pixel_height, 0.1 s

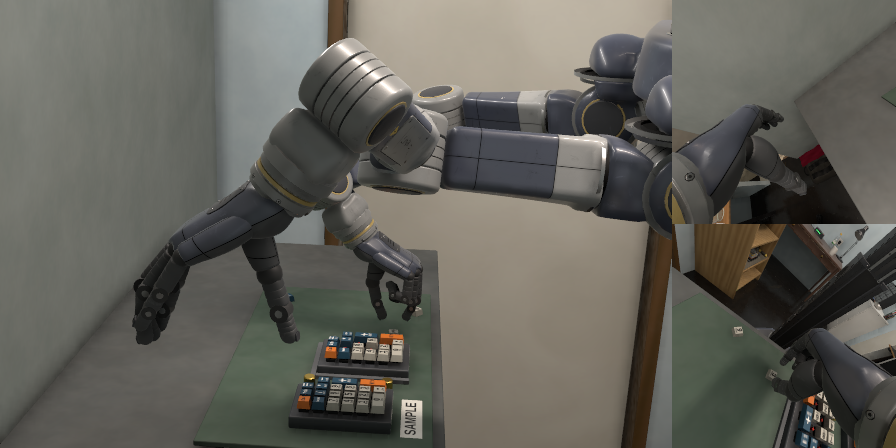R 103 556 1322, 0 100 0, 100 0 -5, 12, tips 15 28 124, 15 66 126, 6 44 74, -10 40 66, -22 39 59. L -93 320 724, 0 100 0, 99 0 -12, 96, tips 15 12 123, 21 -106 124, 4 -106 125, -13 -107 122, -28 -104 102. Base. Camera 607, 1 30 95, 100 -2 0

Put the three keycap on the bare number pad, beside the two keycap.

R394312049500500500501t500500500i500500500m500500500r500500500l500500500 L221324287500500500500 B500500500
